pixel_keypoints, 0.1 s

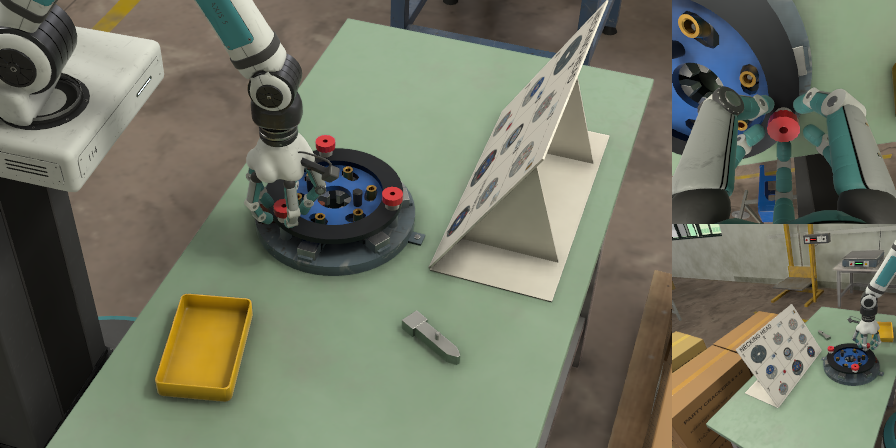R -85 -27 1825, 2 73 68, -100 3 0, 46, tips 0 -31 147, 29 -9 147, 18 25 147, -18 25 147, -29 -9 147. Base. Camera 2108, -2 -73 -68

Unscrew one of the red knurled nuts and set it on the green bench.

R443389500463473500430474500t500507500i493502500m496494500r504494500l507502500 B500500500
